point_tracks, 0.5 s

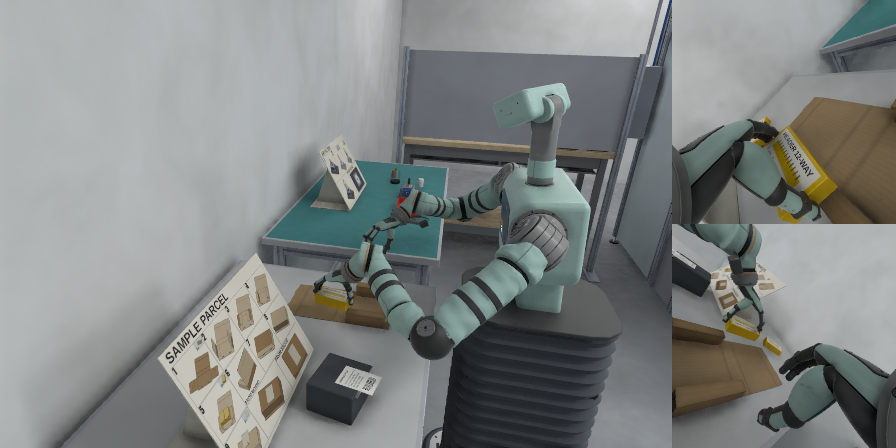R 129 79 1515, -30 94 16, -87 -20 -45, 50, tips 13 8 104, 18 71 105, 3 71 105. L -2 207 1350, -3 85 52, 90 25 -35, 81, tips 14 8 103, 18 -95 100, 3 -93 104. Base. Camera 787, 2 -92 -38
0: (387.5, 212.3, 1.496)
1: (384.5, 249.8, 1.531)
2: (366.2, 245.9, 1.499)
3: (0.013, 0.008, 0.104)
4: (0.018, 0.071, 0.105)
5: (0.003, 0.071, 0.105)
10: (335.6, 261.8, 1.287)
11: (350.4, 301.6, 1.332)
12: (318.4, 290.8, 1.367)
13: (0.014, 0.008, 0.103)
14: (0.018, -0.095, 0.100)
15: (0.003, -0.093, 0.104)
base: (0.000, 0.000, 0.000)

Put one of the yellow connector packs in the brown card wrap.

0: (387.6, 212.3, 1.496)
1: (384.6, 249.7, 1.531)
2: (366.2, 245.8, 1.500)
3: (0.012, 0.007, 0.104)
4: (0.018, 0.070, 0.105)
5: (0.003, 0.070, 0.105)
10: (367.5, 251.7, 1.353)
11: (379.3, 288.5, 1.405)
12: (348.5, 281.6, 1.425)
13: (0.011, -0.016, 0.105)
14: (0.017, -0.076, 0.105)
15: (0.004, -0.074, 0.106)
